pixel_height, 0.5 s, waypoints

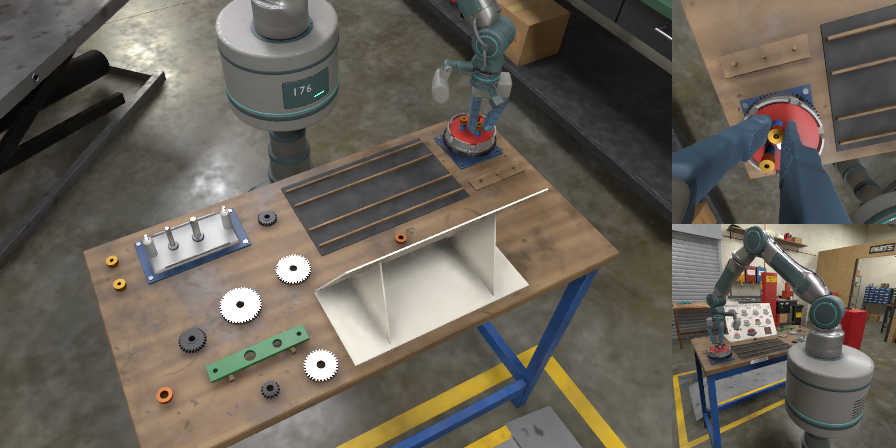R 333 999 1147, 0 100 -1, -100 0 6, 18. Base. Camera 1084, -1 77 64, 100 1 0

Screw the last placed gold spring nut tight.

R477123085501630499482 B500501500
